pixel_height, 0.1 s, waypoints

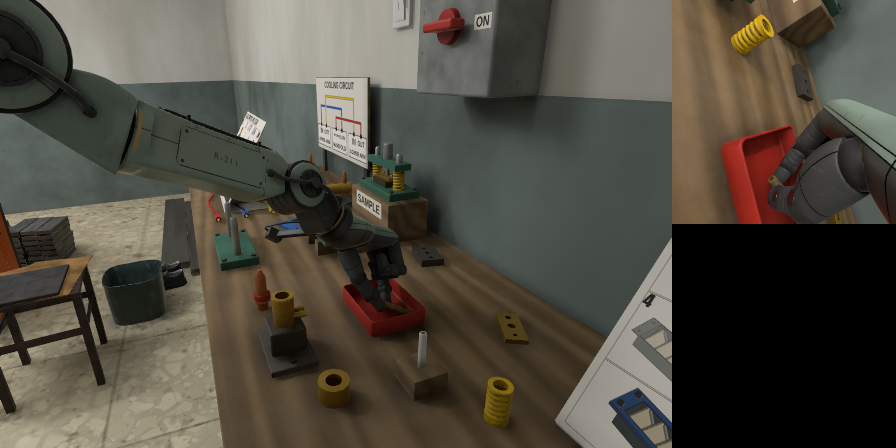R 71 372 613, 33 91 -24, 60 0 80, 0, tips 19 43 148, 22 67 150, 8 54 78, -13 51 69. Camera 396, -1 35 94, 100 3 0

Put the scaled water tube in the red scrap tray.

R381297024t500499500i501500500m500499500r500500500
